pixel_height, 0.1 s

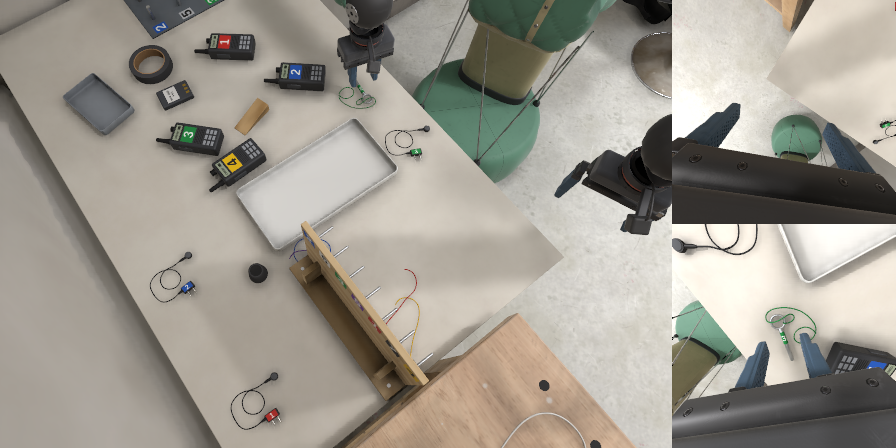R 59 845 660, 0 100 -2, -93 0 -36, 42. L 443 713 286, 0 100 0, -85 0 53, 110. Camera 916, 0 94 34, 100 0 0

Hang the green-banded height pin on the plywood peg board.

R361075050509491504500 L593206202
